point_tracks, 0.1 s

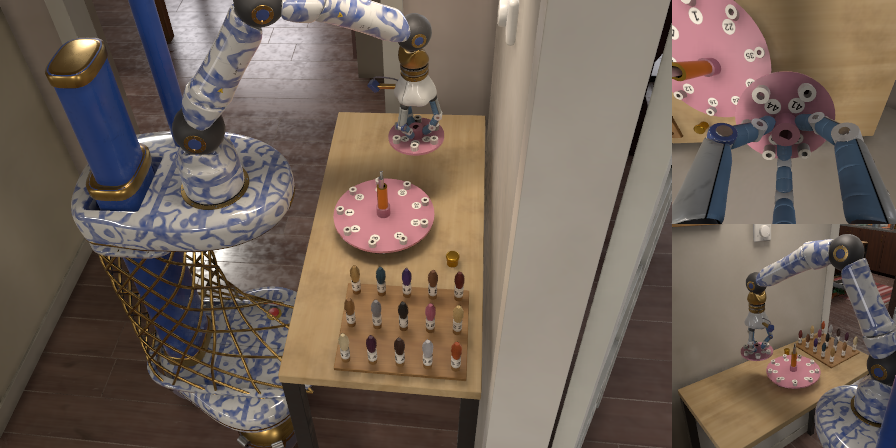R 182 -218 1652, 10 68 73, 65 -60 47, 26, tips 0 -20 146, 20 11 146, -17 11 146. Base. Camera 2070, -9 -68 -73
0: (413.9, 84.2, 1.565)
1: (408.9, 132.8, 1.641)
2: (421.1, 121.9, 1.663)
3: (0.000, -0.020, 0.146)
4: (0.020, 0.011, 0.146)
5: (-0.017, 0.011, 0.146)
base: (0.000, 0.000, 0.000)

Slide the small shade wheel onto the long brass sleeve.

0: (402.8, 89.1, 1.524)
1: (400.4, 137.2, 1.603)
2: (407.2, 128.9, 1.620)
3: (0.000, -0.005, 0.140)
4: (0.001, 0.000, 0.136)
5: (0.001, 0.000, 0.136)
